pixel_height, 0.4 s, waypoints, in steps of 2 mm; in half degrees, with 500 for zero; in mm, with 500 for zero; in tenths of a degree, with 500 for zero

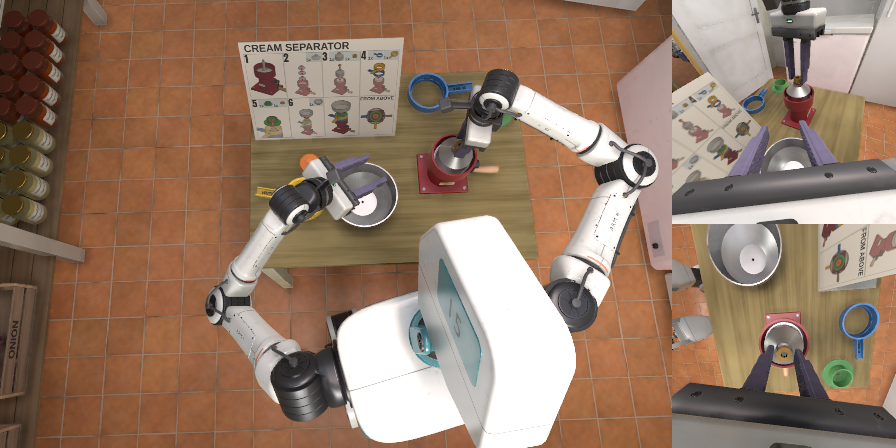R 302 1029 438, 0 100 0, 18 0 98, 37. L 80 992 357, 67 57 47, 57 0 -82, 56. Base. Camera 1979, 0 97 23, 100 0 0

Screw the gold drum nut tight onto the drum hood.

R460144476500404500500 L371170494 B500500500
